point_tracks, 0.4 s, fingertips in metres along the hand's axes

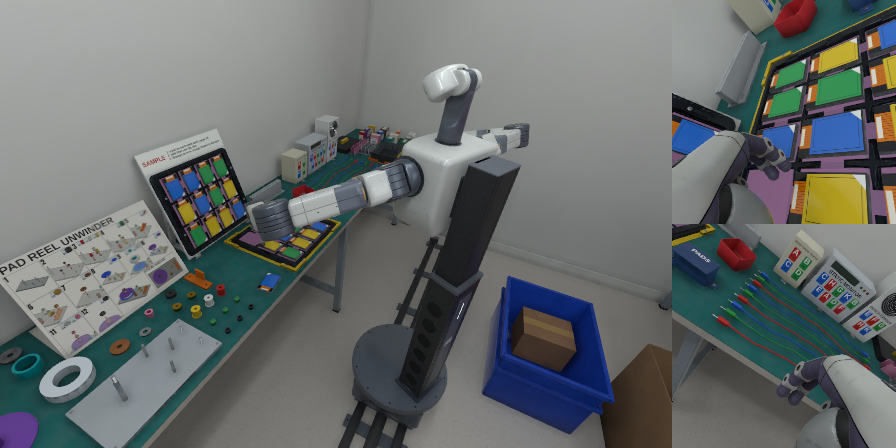R 366 -250 1647, -6 83 55, -86 -33 39, 64, tips 15 7 125, 24 86 126, 7 86 125, -10 40 66, -21 39 60. L -299 53 1336, -10 83 56, 12 56 -82, 67, tips 15 -6 125, 24 -88 126, 6 -88 125, -10 -40 66, -21 -39 60. Base. Camera 854, 6 -83 -55
0: (411.2, 151.7, 1.580)
1: (414.5, 176.4, 1.630)
2: (398.9, 172.0, 1.663)
3 thumb: (0.015, 0.007, 0.125)
4 index: (0.024, 0.086, 0.126)
5 middle: (0.007, 0.086, 0.125)
6 ring: (-0.010, 0.040, 0.066)
7 little: (-0.021, 0.039, 0.060)
10: (262.1, 211.4, 1.270)
11: (262.2, 242.3, 1.301)
12: (263.5, 229.8, 1.372)
13 thumb: (0.015, -0.006, 0.125)
14 index: (0.024, -0.088, 0.126)
15 middle: (0.006, -0.088, 0.125)
16 ring: (-0.010, -0.040, 0.066)
17 little: (-0.021, -0.039, 0.060)
base: (0.000, 0.000, 0.000)

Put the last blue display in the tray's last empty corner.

0: (411.1, 151.7, 1.580)
1: (414.4, 176.4, 1.630)
2: (398.9, 172.0, 1.663)
6 ring: (-0.010, 0.040, 0.065)
10: (263.8, 222.9, 1.203)
11: (269.3, 254.5, 1.239)
12: (260.7, 242.2, 1.298)
13 thumb: (0.015, -0.005, 0.125)
16 ring: (-0.010, -0.040, 0.065)
